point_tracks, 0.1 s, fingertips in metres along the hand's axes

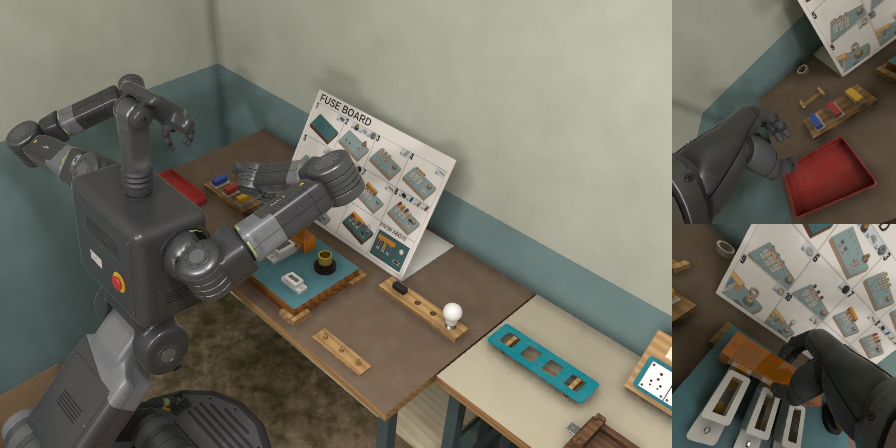R -131 -4 1935, -1 79 62, 75 -41 53, 34, tips 14 21 124, 24 70 125, 7 71 125, -10 43 56, -22 42 51. L -446 -229 2065, -1 79 61, -74 41 -53, 31, tips 15 -24 124, 24 -70 126, 7 -70 125, -10 -41 66, -21 -39 59. Base. Camera 1272, 1 -79 -62
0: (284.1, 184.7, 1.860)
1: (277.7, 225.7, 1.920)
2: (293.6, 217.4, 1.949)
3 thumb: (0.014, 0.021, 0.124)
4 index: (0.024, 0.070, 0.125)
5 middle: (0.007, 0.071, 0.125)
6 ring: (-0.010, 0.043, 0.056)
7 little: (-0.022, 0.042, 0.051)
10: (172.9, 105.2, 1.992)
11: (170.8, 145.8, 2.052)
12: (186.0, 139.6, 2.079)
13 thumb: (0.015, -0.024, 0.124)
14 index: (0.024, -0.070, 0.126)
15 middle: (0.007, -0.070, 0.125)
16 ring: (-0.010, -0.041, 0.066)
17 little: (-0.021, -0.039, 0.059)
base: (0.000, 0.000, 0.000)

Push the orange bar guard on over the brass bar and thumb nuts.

0: (284.7, 185.1, 1.862)
1: (280.5, 224.8, 1.926)
2: (292.0, 218.9, 1.947)
3 thumb: (0.017, 0.047, 0.117)
4 index: (0.022, 0.059, 0.122)
5 middle: (0.005, 0.058, 0.121)
10: (172.9, 105.3, 1.992)
11: (170.7, 145.9, 2.052)
12: (186.0, 139.7, 2.079)
13 thumb: (0.015, -0.023, 0.125)
15 middle: (0.007, -0.069, 0.125)
